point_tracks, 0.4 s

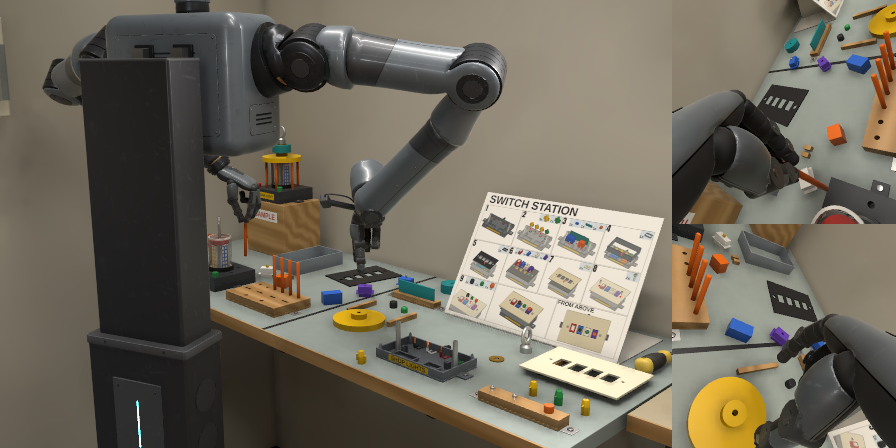R 55 81 1673, 1 98 22, 5 -22 98, 46, tips 16 4 123, 27 88 125, 6 44 75, -13 40 66. L -237 -19 1981, 3 98 21, -100 3 -1, 0, tips 17 -39 124, 24 -53 125, 6 -54 126, -13 -42 61. Base. Camera 581, -1 -98 -21
0: (360.2, 206.2, 1.647)
1: (360.0, 264.2, 1.641)
2: (360.5, 256.2, 1.705)
3: (0.016, 0.004, 0.123)
4: (0.027, 0.088, 0.125)
5: (0.006, 0.044, 0.075)
6: (-0.013, 0.040, 0.066)
10: (240.9, 169.7, 1.956)
11: (239.6, 215.8, 1.981)
12: (247.4, 215.5, 1.982)
13: (0.017, -0.039, 0.124)
14: (0.024, -0.053, 0.125)
15: (0.006, -0.054, 0.126)
16: (-0.013, -0.042, 0.061)
base: (0.000, 0.000, 0.000)

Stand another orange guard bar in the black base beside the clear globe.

0: (360.1, 206.2, 1.647)
1: (359.9, 264.1, 1.641)
2: (360.4, 256.2, 1.705)
5: (0.006, 0.044, 0.074)
10: (224.8, 174.3, 1.997)
11: (224.2, 219.3, 2.023)
12: (231.5, 219.3, 2.020)
13: (0.017, -0.044, 0.123)
14: (0.024, -0.051, 0.124)
15: (0.006, -0.051, 0.124)
